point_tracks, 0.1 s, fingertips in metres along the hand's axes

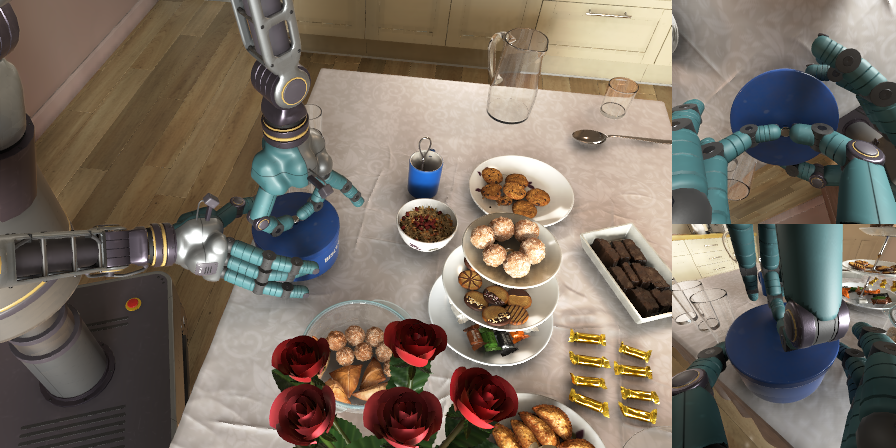R -114 27 1178, 87 -5 48, 38 69 -62, 169, tips 0 -103 232, 37 125 232, 0 95 235, -37 125 232. L -84 -6 1163, 2 66 75, -78 48 -41, 12, tips 0 23 208, 37 -140 225, 0 -17 210, -37 -140 225. Camera 1705, -2 -66 -75
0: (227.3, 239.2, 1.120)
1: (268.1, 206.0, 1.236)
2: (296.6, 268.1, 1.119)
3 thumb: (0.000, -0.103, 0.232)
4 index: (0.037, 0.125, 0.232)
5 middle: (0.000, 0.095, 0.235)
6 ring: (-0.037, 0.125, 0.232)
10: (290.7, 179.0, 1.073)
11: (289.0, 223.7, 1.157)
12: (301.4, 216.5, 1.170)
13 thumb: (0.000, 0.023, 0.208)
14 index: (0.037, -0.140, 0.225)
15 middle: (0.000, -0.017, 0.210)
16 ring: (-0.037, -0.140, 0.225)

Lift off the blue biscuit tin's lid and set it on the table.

0: (227.2, 239.2, 1.120)
1: (269.1, 208.0, 1.231)
2: (295.3, 265.3, 1.124)
3 thumb: (0.000, -0.073, 0.235)
4 index: (0.037, 0.124, 0.232)
5 middle: (0.000, 0.051, 0.235)
10: (290.4, 176.4, 1.068)
11: (289.7, 220.9, 1.152)
12: (300.1, 214.9, 1.163)
13 thumb: (0.000, 0.021, 0.206)
14 index: (0.037, -0.150, 0.218)
15 middle: (0.000, -0.014, 0.209)
16 ring: (-0.037, -0.156, 0.214)
